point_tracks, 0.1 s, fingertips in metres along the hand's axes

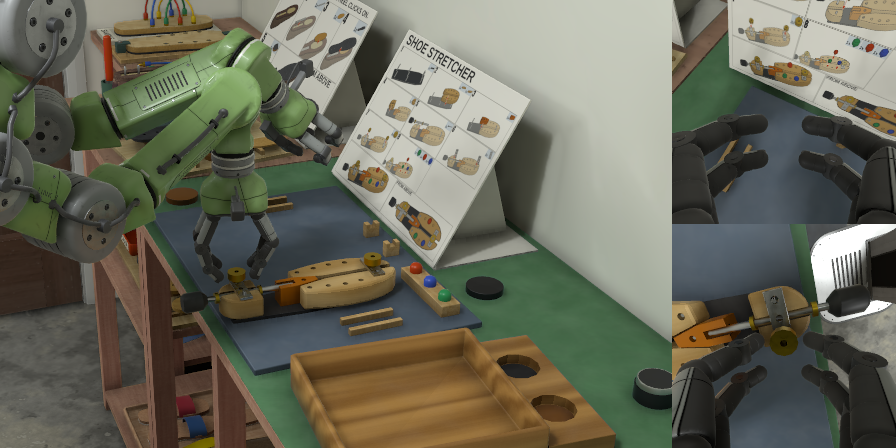R -145 60 1618, -2 90 43, -98 6 -17, 36, tips 18 -26 146, 18 26 147, -18 25 147, -18 -26 147. L -32 -124 1850, 43 47 77, 75 29 -60, 28, tips 18 22 130, 18 -21 130, -18 -22 131, -18 22 131. Base. Camera 816, 2 -90 -43
0: (232.8, 188.6, 1.566)
1: (253.8, 263.6, 1.622)
2: (215.2, 266.1, 1.613)
3 thumb: (0.018, -0.026, 0.146)
4 index: (0.018, 0.026, 0.147)
5 middle: (-0.018, 0.025, 0.147)
6 ring: (-0.018, -0.026, 0.147)
10: (281.5, 108.0, 1.758)
11: (326.3, 151.4, 1.836)
12: (305.1, 144.1, 1.865)
13 thumb: (0.018, 0.022, 0.130)
14 index: (0.018, -0.021, 0.130)
15 middle: (-0.018, -0.022, 0.131)
16 ring: (-0.018, 0.022, 0.131)
base: (0.000, 0.000, 0.000)

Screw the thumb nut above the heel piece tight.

0: (226.8, 189.1, 1.563)
1: (244.8, 260.1, 1.631)
2: (212.4, 271.1, 1.598)
4 index: (0.018, 0.027, 0.147)
10: (281.5, 108.0, 1.758)
11: (326.3, 151.4, 1.836)
12: (305.1, 144.1, 1.864)
14 index: (0.018, -0.022, 0.130)
